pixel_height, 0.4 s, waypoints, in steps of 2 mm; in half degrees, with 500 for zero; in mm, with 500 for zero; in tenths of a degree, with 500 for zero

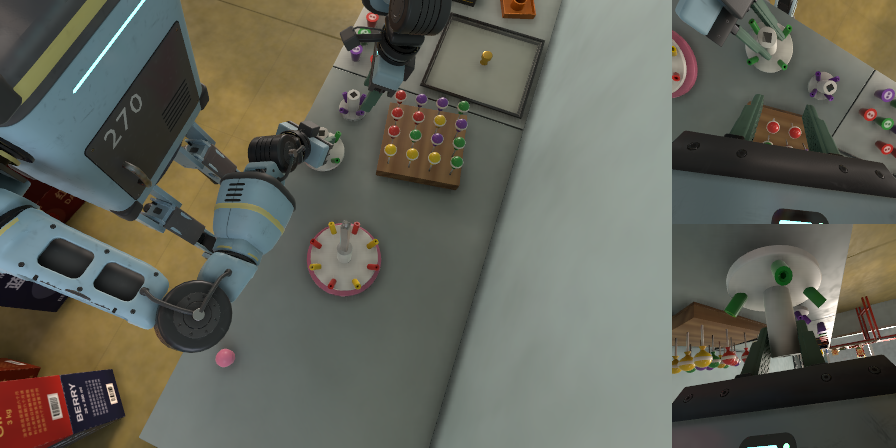R -35 720 453, 40 69 61, -84 1 54, 31. L 61 600 477, -28 96 4, 15 0 99, 50. Base. Camera 1609, -1 95 32, 100 1 0

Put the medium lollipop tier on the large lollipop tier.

R325123517500509500491 L368093504 B500500500
